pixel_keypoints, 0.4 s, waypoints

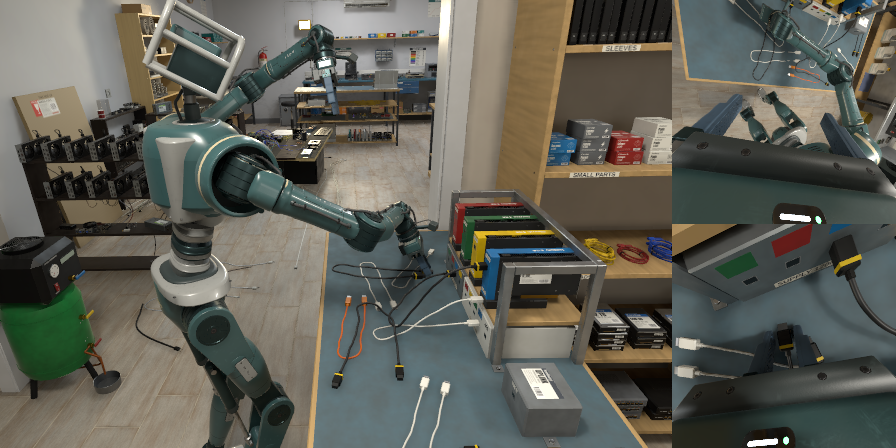R 287 140 1381, 48 83 28, -15 39 -91, 27. L -6 -355 1308, 18 98 -3, -10 -1 -99, 110. Base. Camera 1514, -3 -92 -39

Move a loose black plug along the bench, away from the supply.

R573518500589563492589567509 L490264500 B500500500
